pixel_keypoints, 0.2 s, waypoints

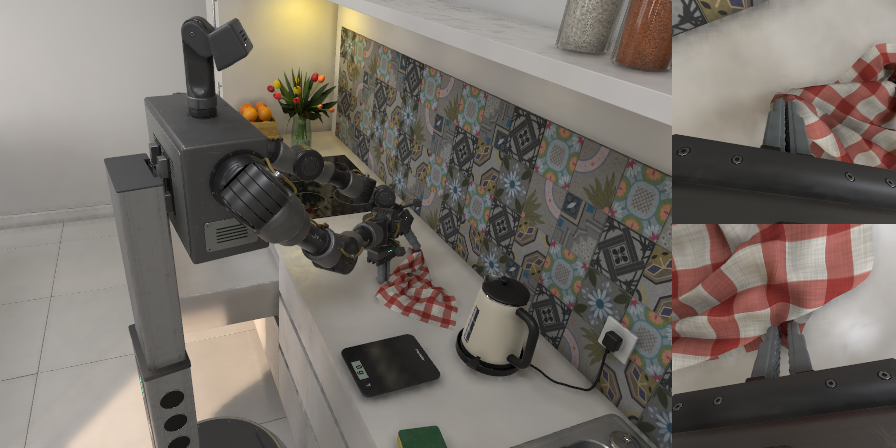R 156 176 1625, 4 91 41, -70 32 -64, 10. L 277 75 1711, 56 80 21, -34 45 -82, 2. Base. Camera 1323, 6 -87 -50

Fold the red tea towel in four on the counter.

R546531500548578498544582502 L560489500578532503579530498 B500500500
